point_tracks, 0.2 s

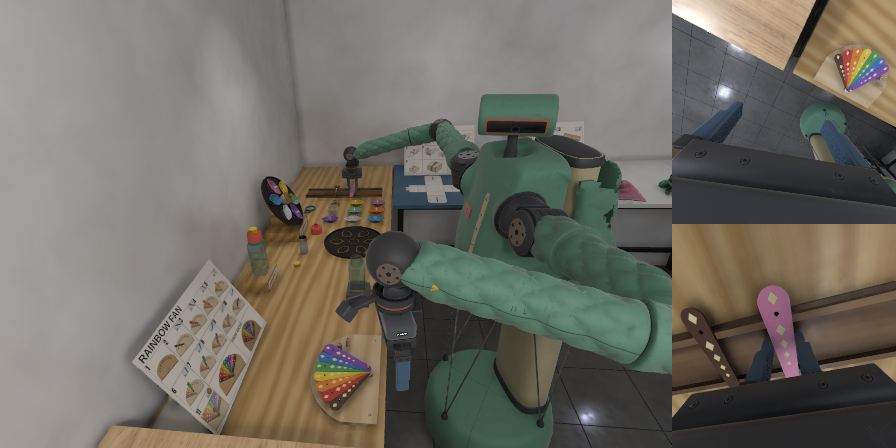R 98 -205 2281, 6 88 48, 99 1 -16, 30. L 105 237 707, 7 88 47, -9 -47 88, 110. Base. Camera 934, -7 -88 -47
0: (350.9, 168.2, 2.224)
1: (347.6, 187.7, 2.285)
2: (356.2, 187.7, 2.277)
10: (393.1, 302.7, 0.650)
11: (385.9, 329.5, 0.764)
12: (402.0, 384.8, 0.650)
base: (0.000, 0.000, 0.000)

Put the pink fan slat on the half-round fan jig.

0: (350.8, 168.2, 2.224)
1: (347.9, 187.7, 2.285)
2: (355.9, 187.7, 2.278)
10: (393.2, 302.9, 0.650)
11: (385.9, 329.5, 0.764)
12: (401.9, 384.9, 0.650)
